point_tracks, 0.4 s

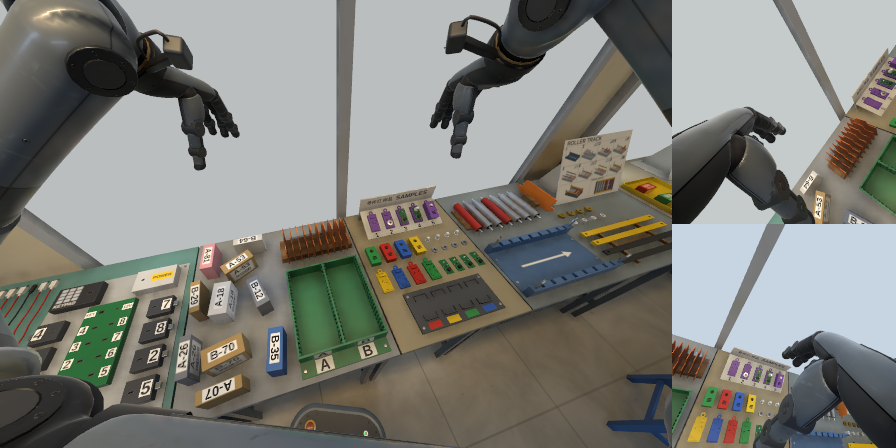R 210 -168 420, 0 69 73, 8 -72 69, 96, tips 17 -13 122, 29 106 123, 6 107 125, -18 107 121. L -220 -145 409, 0 69 73, -9 72 -69, 96, tips 17 13 122, 29 -106 123, 6 -107 125, -18 -107 121. Base. Camera 742, 0 -69 -73
0: (476.2, 54.8, 0.333)
1: (455.7, 149.0, 0.381)
2: (439.6, 120.9, 0.460)
3: (0.017, -0.013, 0.122)
4: (0.029, 0.106, 0.123)
5: (0.006, 0.107, 0.125)
6: (-0.018, 0.107, 0.121)
10: (181.7, 64.8, 0.322)
11: (198.4, 160.7, 0.369)
12: (227.5, 129.8, 0.448)
13: (0.017, 0.013, 0.122)
14: (0.029, -0.106, 0.123)
15: (0.006, -0.107, 0.125)
16: (-0.018, -0.107, 0.121)
base: (0.000, 0.000, 0.000)

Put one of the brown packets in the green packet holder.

0: (474.9, 54.1, 0.331)
1: (454.4, 148.8, 0.379)
2: (438.6, 120.5, 0.458)
10: (178.2, 64.6, 0.319)
11: (195.7, 161.2, 0.367)
12: (225.4, 129.9, 0.446)
base: (-0.002, 0.000, 0.158)
